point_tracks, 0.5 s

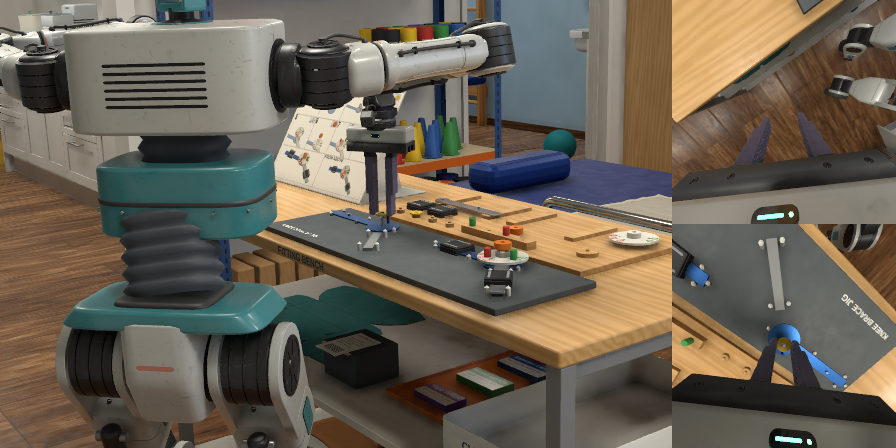R 93 -31 2050, 4 97 25, -89 -8 45, 26. L -385 -145 2150, 4 97 24, 15 23 -96, 50. Base. Camera 522, -4 -97 -24
0: (379.7, 148.6, 2.020)
1: (391.9, 208.4, 2.040)
2: (371.1, 206.8, 2.060)
10: (147.1, 97.0, 2.122)
11: (151.5, 156.8, 2.117)
12: (152.4, 151.3, 2.184)
base: (0.000, 0.000, 0.000)

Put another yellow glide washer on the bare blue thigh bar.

0: (380.0, 154.7, 2.023)
1: (386.2, 213.9, 2.049)
2: (377.1, 213.2, 2.058)
